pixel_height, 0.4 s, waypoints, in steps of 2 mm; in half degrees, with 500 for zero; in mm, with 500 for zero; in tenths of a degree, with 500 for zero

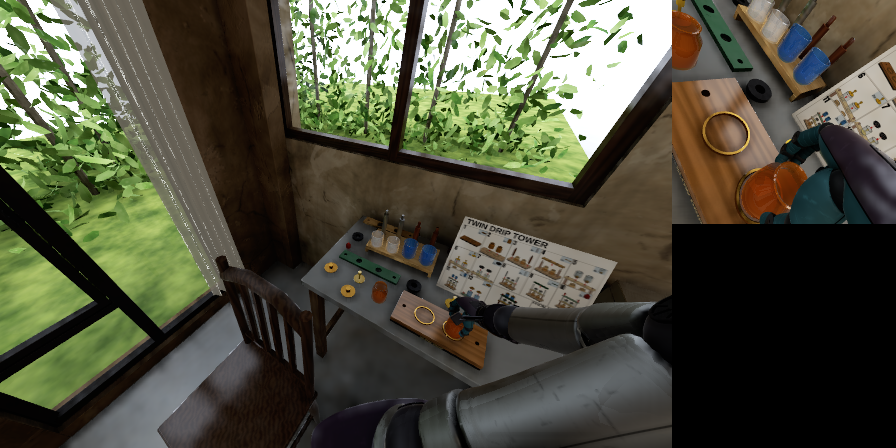R 386 684 367, 1 100 1, 6 -1 100, 49, tips 15 12 124, 24 76 125, 6 77 125, -10 42 56, -22 41 51. Base. Camera 1529, 0 62 79, 100 0 0

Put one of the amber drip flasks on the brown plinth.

R457321423500500500502t500498500i500502500m500502500r500500500l501500500
